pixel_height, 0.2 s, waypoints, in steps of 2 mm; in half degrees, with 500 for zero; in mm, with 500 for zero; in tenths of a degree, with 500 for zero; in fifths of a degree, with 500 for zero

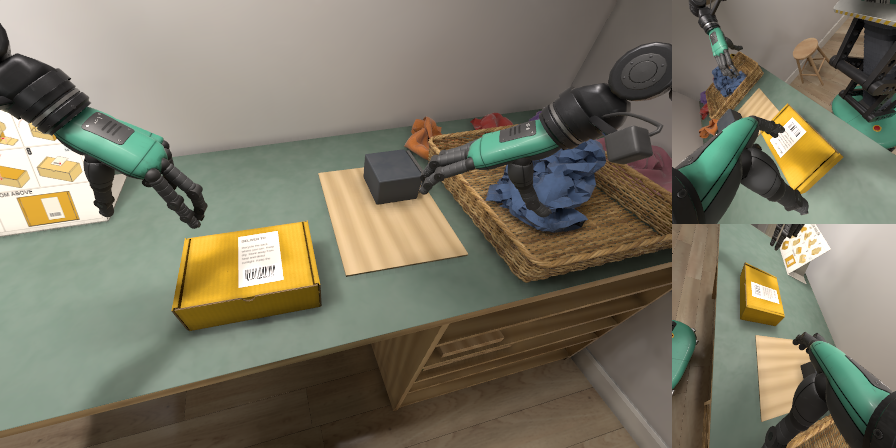R 218 314 341, 6 100 -1, -92 6 39, 96, tips 15 -36 106, 21 130 107, 4 131 108, -13 130 104, -30 124 84. L -254 290 298, -12 99 0, -99 -12 0, 96, tips 15 12 123, 24 -106 124, 7 -106 125, -10 -41 66, -22 -39 60. Base. Head 0 41. Camera 1338, 0 72 69, 100 0 0

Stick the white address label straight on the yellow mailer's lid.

R502201517501512502500t500500500i500500500m500500500r500501500l500501499 L127210527500483497500t500500500i500500500m500500500r500500500l500500500 B500500500
